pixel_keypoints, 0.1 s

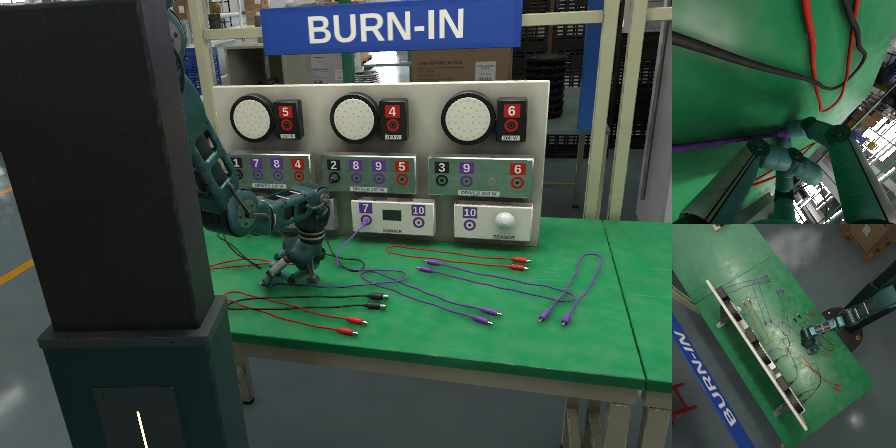R -152 141 1425, -65 66 37, -75 -64 -17, 20, tips 0 30 106, 11 7 149, -10 6 148. Base. Camera 676, -7 -92 -39

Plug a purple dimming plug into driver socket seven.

R467535498441589498431577499t500500500i479488484m520488484 B500500500
